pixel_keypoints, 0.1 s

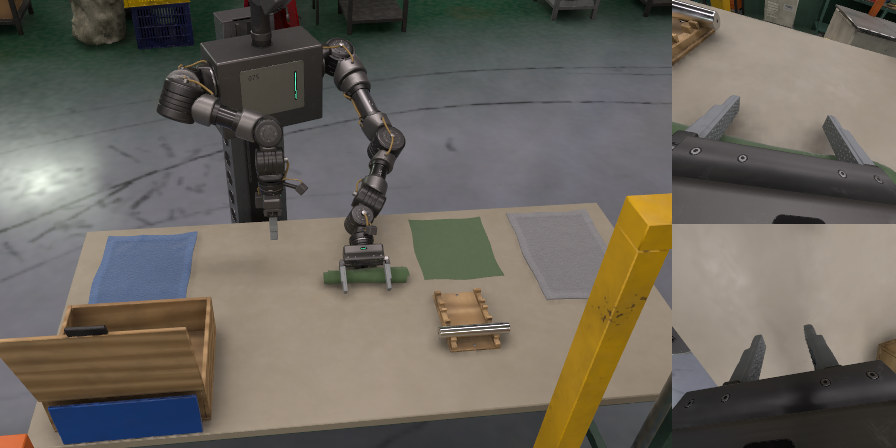R -173 17 1790, 0 88 48, 10 48 -87, 51. L 85 172 1754, 9 87 -48, -99 5 -9, 109. Base. Camera 1259, 1 -78 -63

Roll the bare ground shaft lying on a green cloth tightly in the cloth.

R435450500 L525535501507597501553591501 B500500500
